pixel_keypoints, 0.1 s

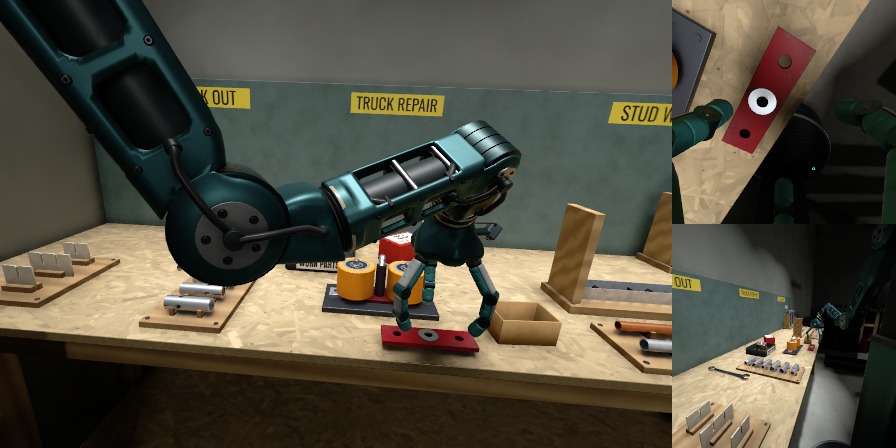R 149 132 485, -4 96 28, -7 28 -96, 95, tips 0 -56 152, 48 28 153, -48 28 153. Base. Camera 335, 4 -96 -28

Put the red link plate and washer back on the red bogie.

R607531510588613512606680506t500500500i500500500m499501500 B500500500
